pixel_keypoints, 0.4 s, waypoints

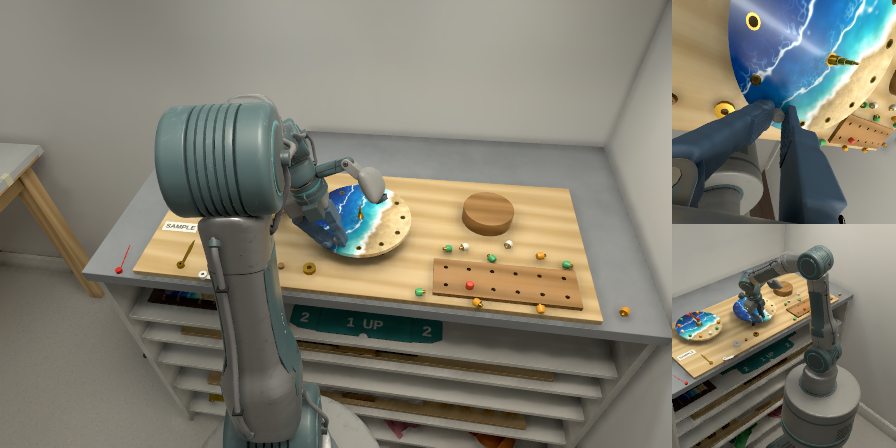R 7 30 973, 40 66 63, 92 -26 -31, 14. Base. Camera 789, -5 -71 -71

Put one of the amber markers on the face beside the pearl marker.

R478457495492521498513513493
